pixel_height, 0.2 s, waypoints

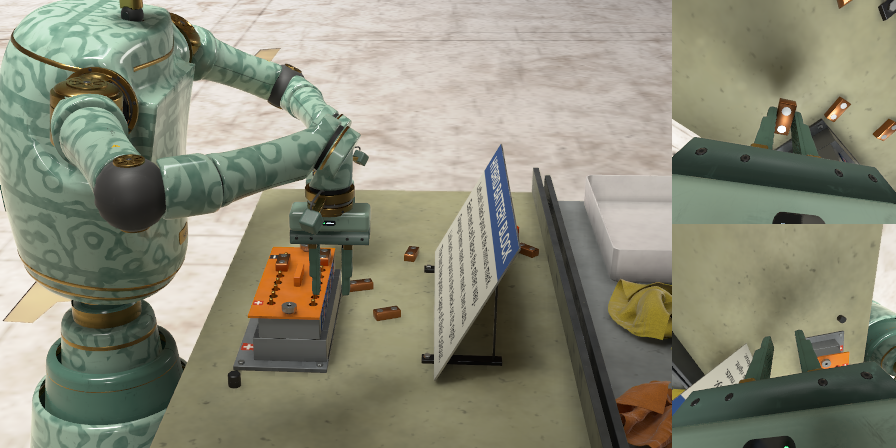R -19 657 1375, -1 100 0, -100 -1 7, 31. L -24 794 1901, 0 100 -1, 51 -1 -86, 21. Base. Camera 875, -1 38 93, 100 2 0

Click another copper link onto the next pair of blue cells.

R330284217 L328221121501478501479 B500500500
